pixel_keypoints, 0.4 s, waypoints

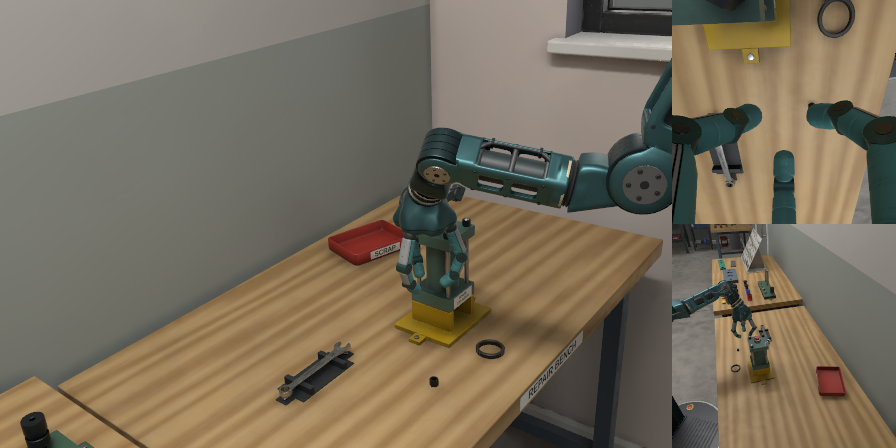R 148 88 1178, 8 91 41, 30 37 -88, 42, tips 0 -29 152, 26 15 152, -26 15 152. Base. Camera 729, -7 -91 -41

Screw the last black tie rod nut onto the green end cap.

R594576475579663473612685480t500500500i499499500m501499500 B500500500
